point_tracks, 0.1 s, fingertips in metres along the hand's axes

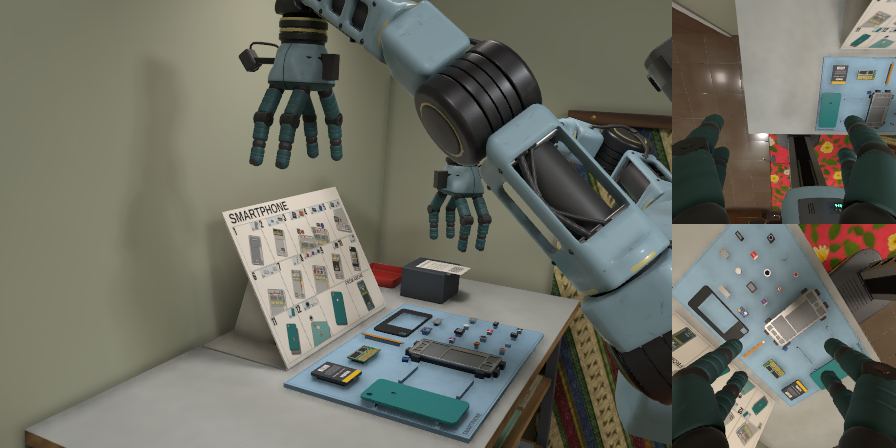R 219 24 1207, -4 98 20, 39 20 -90, 78, tips 19 -48 132, 19 47 132, -19 47 132, -19 -47 132. L -47 -90 841, -5 98 20, 48 -16 86, 112, tips 19 66 131, 19 -66 131, -19 -66 131, -19 66 131. Base. Camera 497, 5 -98 -21
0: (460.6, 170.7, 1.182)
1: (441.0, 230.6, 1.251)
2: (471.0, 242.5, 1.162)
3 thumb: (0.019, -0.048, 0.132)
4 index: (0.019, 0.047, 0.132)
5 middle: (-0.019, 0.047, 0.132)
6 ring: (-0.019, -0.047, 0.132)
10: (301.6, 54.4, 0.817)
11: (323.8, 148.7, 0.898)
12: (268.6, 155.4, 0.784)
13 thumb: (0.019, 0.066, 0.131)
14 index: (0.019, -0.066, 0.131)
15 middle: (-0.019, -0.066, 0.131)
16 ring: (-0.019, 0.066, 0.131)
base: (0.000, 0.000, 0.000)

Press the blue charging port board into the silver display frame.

0: (457.3, 206.6, 1.223)
1: (431.4, 263.6, 1.280)
2: (472.8, 275.2, 1.215)
3 thumb: (0.019, -0.047, 0.131)
4 index: (0.019, 0.046, 0.131)
5 middle: (-0.019, 0.046, 0.131)
6 ring: (-0.019, -0.046, 0.131)
10: (301.5, 54.5, 0.817)
11: (323.6, 148.9, 0.898)
12: (268.5, 155.5, 0.784)
